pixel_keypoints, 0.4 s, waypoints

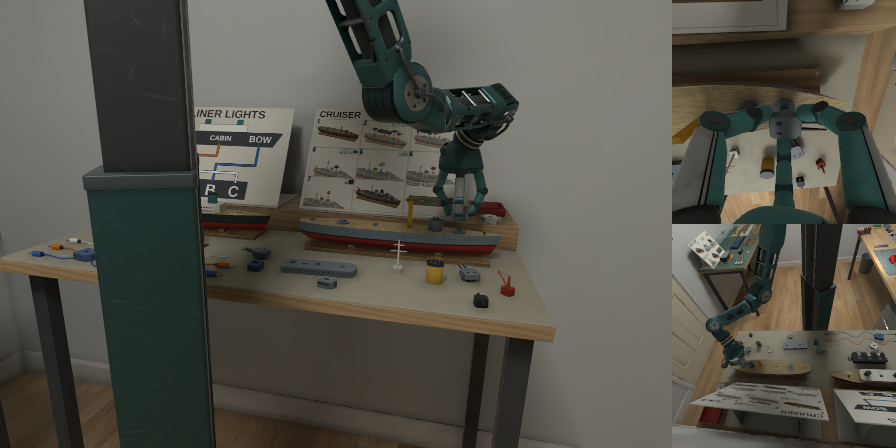R 275 -27 958, 5 94 33, 69 20 -70, 33, tips 0 -24 152, 22 12 151, -22 13 152. Base. Camera 322, 2 -97 -26

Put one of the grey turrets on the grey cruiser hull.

R626409517614486501629491513t500512495i484492493m517488491 B500500500
